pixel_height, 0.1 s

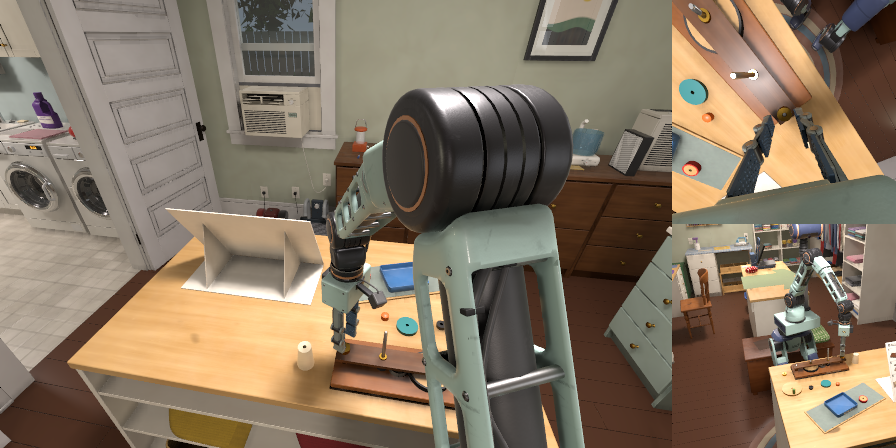R 21 574 465, 0 100 -1, -54 -1 -84, 38. Base. Camera 684, 0 52 85, 100 0 0

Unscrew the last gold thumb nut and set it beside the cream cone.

R345336105500500500500
